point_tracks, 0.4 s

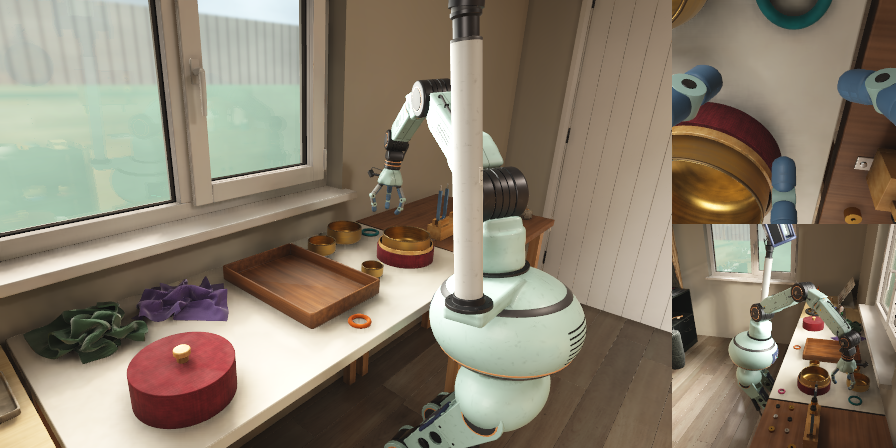R 190 -60 1610, -10 95 29, 93 -1 37, 77, tips 0 -49 147, 38 22 147, -39 23 147. Base. Camera 586, 2 -94 -33
0: (390.0, 175.5, 1.576)
1: (374.0, 207.0, 1.592)
2: (396.9, 207.1, 1.627)
3: (0.000, -0.049, 0.147)
4: (0.038, 0.022, 0.147)
5: (-0.039, 0.023, 0.147)
base: (0.000, 0.000, 0.000)

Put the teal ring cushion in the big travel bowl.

0: (386.7, 176.6, 1.614)
1: (373.4, 206.7, 1.640)
2: (389.6, 207.7, 1.658)
3: (0.000, -0.031, 0.147)
4: (0.026, 0.015, 0.147)
5: (-0.026, 0.015, 0.147)
